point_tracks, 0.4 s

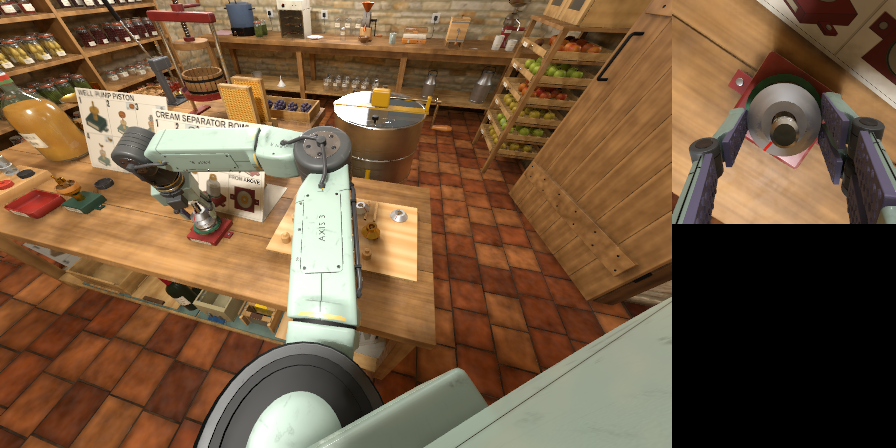R -400 -34 653, -10 43 90, 94 -25 22, 56. Base. Head -22 48. Camera 557, 0 -67 -74
0: (175.5, 187.9, 0.546)
1: (183.6, 214.3, 0.645)
2: (211.8, 208.2, 0.662)
base: (0.000, 0.000, 0.000)
head: (-0.389, 0.838)

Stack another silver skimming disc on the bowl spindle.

0: (178.2, 191.9, 0.555)
1: (186.8, 217.1, 0.655)
2: (212.4, 211.5, 0.671)
head: (-0.387, 0.838)
